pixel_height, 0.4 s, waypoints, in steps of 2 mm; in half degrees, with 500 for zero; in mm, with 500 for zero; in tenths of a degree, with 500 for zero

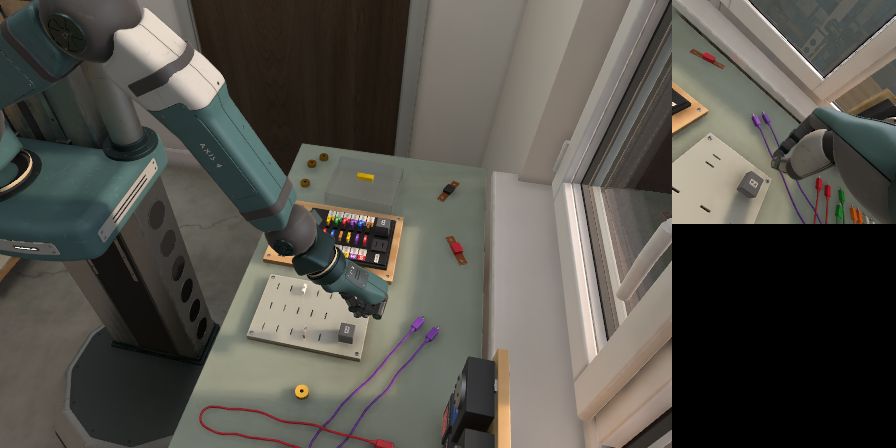R 42 731 468, -1 100 2, 97 2 -24, 0, tips 15 40 124, 17 51 125, 6 44 68. Base. Camera 1533, 0 73 68, 100 1 0

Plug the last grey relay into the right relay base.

R355314396499500500502t500490501i499511502m500499504
